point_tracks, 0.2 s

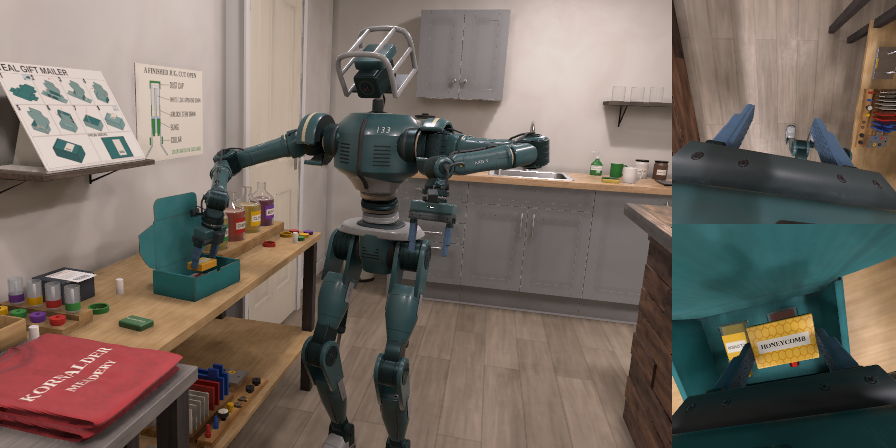R -417 117 1824, -27 92 30, 39 -18 90, 79. L 233 65 1468, -13 99 1, -88 -12 45, 76. Base. Camera 574, 4 -98 -20
0: (210.3, 225.3, 1.788)
1: (192.8, 264.0, 1.779)
2: (211.7, 256.6, 1.869)
10: (433.3, 201.6, 1.466)
11: (409.0, 245.9, 1.489)
12: (445.4, 251.3, 1.446)
base: (0.000, 0.000, 0.000)

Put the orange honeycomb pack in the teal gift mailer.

0: (209.7, 230.9, 1.794)
1: (193.2, 269.1, 1.789)
2: (210.2, 262.2, 1.870)
10: (433.4, 201.7, 1.466)
11: (409.1, 246.0, 1.489)
12: (445.5, 251.4, 1.446)
